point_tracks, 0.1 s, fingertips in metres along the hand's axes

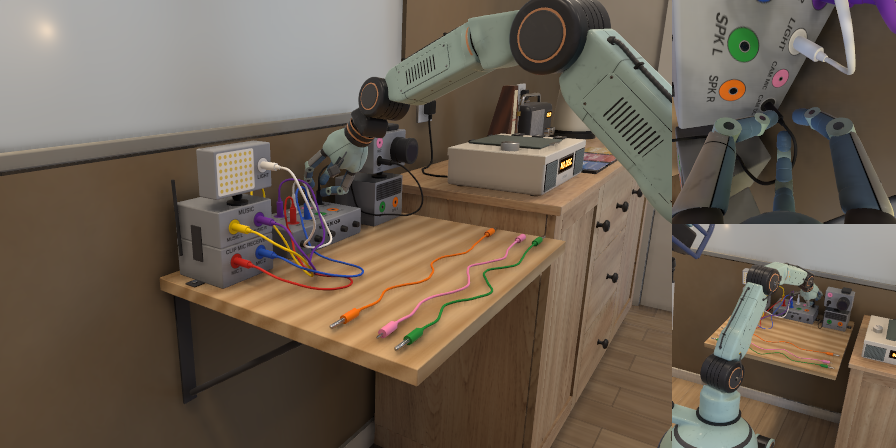R -32 -85 1192, -49 58 65, -55 -78 29, 22, tips 0 -17 147, 17 10 148, -17 10 148. Base. Camera 348, 0 -96 -28
0: (348.0, 145.8, 1.114)
1: (325.2, 190.8, 1.186)
2: (314.6, 176.0, 1.198)
3 thumb: (0.000, -0.017, 0.147)
4 index: (0.017, 0.010, 0.148)
5 middle: (-0.017, 0.010, 0.148)
base: (0.000, 0.000, 0.000)

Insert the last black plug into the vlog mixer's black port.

0: (345.0, 131.2, 1.087)
1: (320.5, 176.4, 1.161)
2: (309.9, 162.5, 1.169)
4 index: (0.015, 0.009, 0.148)
5 middle: (-0.016, 0.009, 0.148)
